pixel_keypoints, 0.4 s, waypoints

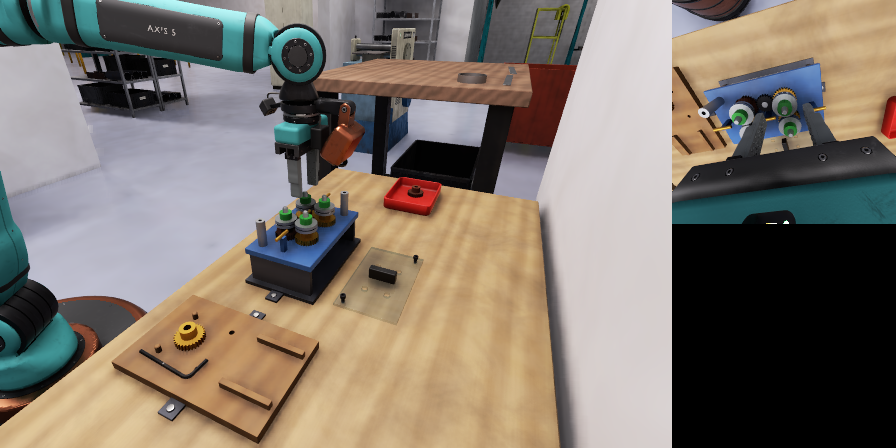R -59 -75 666, 0 87 50, 42 -45 79, 52. Camera 412, 0 -87 -49

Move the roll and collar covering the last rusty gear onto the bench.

R446338404440454409461432417
